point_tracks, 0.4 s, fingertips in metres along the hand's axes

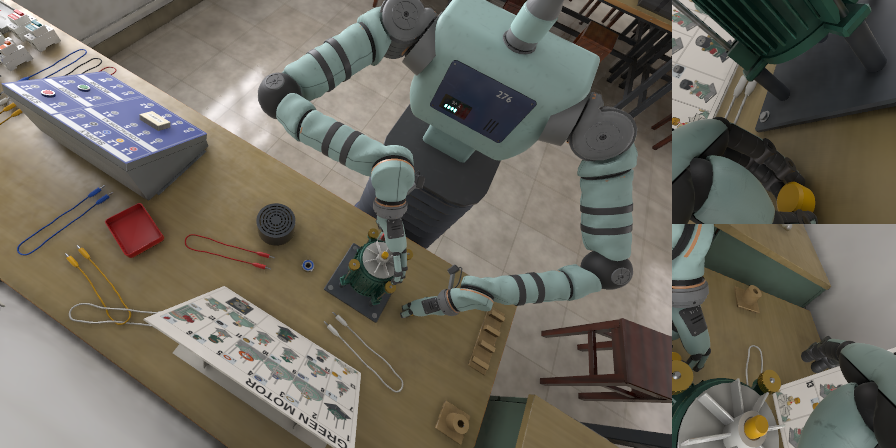R 112 61 714, -15 43 89, 23 89 -39, 81, tips 12 -31 89, 18 110 90, 3 111 91. L 208 242 893, -15 43 89, 96 -15 23, 15, tips 13 -24 104, 20 -52 105, 5 -51 105. Base. Camera 1659, 15 -43 -89
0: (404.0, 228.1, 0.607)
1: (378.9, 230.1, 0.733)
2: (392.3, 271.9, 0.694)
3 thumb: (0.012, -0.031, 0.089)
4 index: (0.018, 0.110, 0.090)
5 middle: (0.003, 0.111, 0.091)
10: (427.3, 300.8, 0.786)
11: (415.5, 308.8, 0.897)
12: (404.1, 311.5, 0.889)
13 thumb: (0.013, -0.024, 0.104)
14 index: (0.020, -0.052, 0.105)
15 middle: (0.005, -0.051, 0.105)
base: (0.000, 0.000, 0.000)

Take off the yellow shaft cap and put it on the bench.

0: (403.8, 229.3, 0.611)
1: (379.0, 231.4, 0.737)
2: (392.5, 273.0, 0.698)
4 index: (0.018, 0.109, 0.090)
10: (427.1, 300.8, 0.786)
11: (413.1, 309.3, 0.895)
12: (406.4, 310.9, 0.891)
13 thumb: (0.015, -0.040, 0.099)
14 index: (0.018, -0.043, 0.102)
15 middle: (0.005, -0.045, 0.102)
